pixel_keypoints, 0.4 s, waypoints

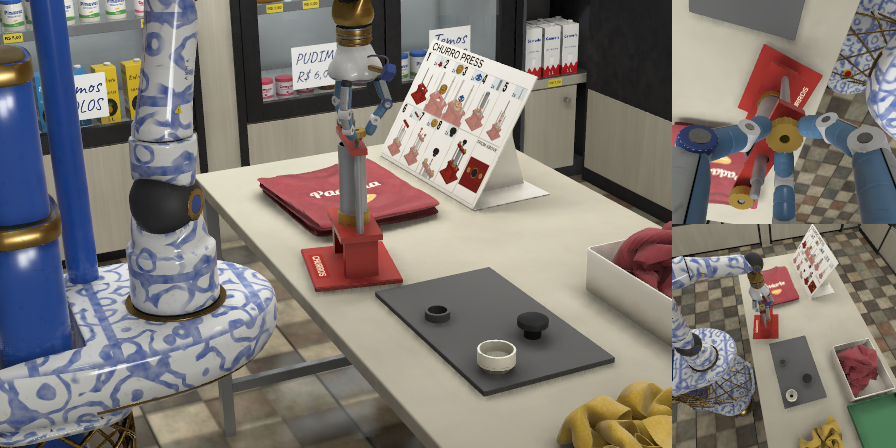R 36 -163 1908, 4 93 38, -99 8 -9, 26, tips 0 -20 146, 18 11 146, -18 11 147. Camera 851, -4 -93 -37

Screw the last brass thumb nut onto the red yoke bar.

R518260501529361500511363501t500512495i484490492m519491490
